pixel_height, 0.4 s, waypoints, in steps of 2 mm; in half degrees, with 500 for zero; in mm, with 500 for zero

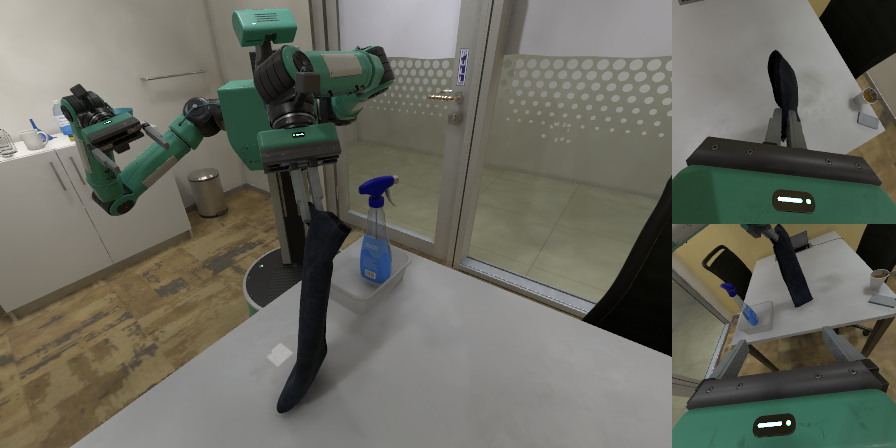R -460 219 719, 76 43 -49, -60 16 -79, 110. L -47 220 404, 16 77 -62, -97 0 -25, 8. Camera 1322, -3 51 86, 100 6 0

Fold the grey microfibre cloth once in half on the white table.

R139154551500500500500 L363228532502500500499
